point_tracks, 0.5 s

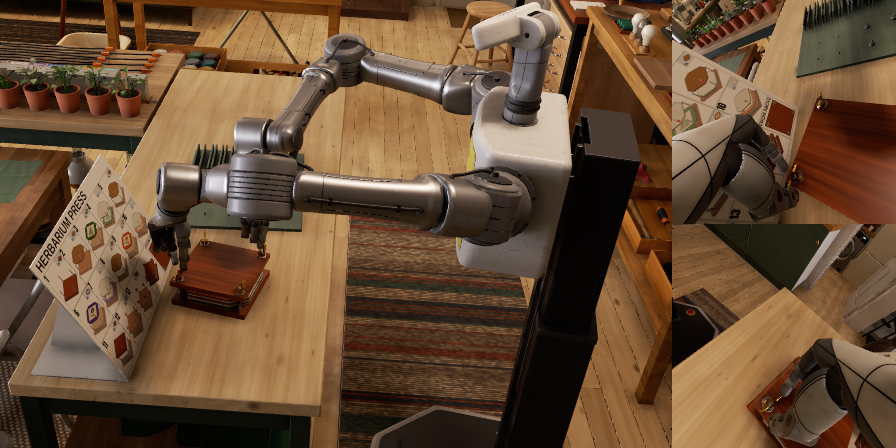R -169 28 1733, -6 66 75, 2 75 -66, 13, tips 15 30 134, 16 73 135, 7 47 80, -11 43 71. L -332 80 1637, 11 92 38, 60 24 -76, 11, tips 16 -33 134, 16 -74 135, 7 -47 74, -11 -44 67. Base. Camera 1107, 6 -83 -55
0: (259.4, 198.7, 1.643)
1: (260.2, 229.8, 1.744)
2: (259.6, 241.1, 1.721)
3: (0.015, 0.030, 0.134)
4: (0.016, 0.073, 0.135)
5: (0.007, 0.047, 0.080)
6: (-0.011, 0.043, 0.071)
10: (167.9, 208.1, 1.592)
11: (181.8, 262.6, 1.626)
12: (175.2, 258.6, 1.649)
13: (0.016, -0.033, 0.134)
14: (0.016, -0.074, 0.135)
15: (0.007, -0.047, 0.074)
16: (-0.011, -0.044, 0.067)
base: (0.000, 0.000, 0.000)

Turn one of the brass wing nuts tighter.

0: (244.5, 155.8, 1.632)
1: (235.4, 190.6, 1.726)
2: (241.8, 200.3, 1.709)
3: (0.015, 0.031, 0.134)
4: (0.016, 0.071, 0.135)
5: (0.007, 0.048, 0.081)
10: (174.0, 187.8, 1.502)
11: (196.9, 241.4, 1.549)
12: (184.3, 240.4, 1.563)
13: (0.016, -0.031, 0.134)
14: (0.016, -0.071, 0.135)
15: (0.006, -0.047, 0.079)
16: (-0.011, -0.043, 0.071)
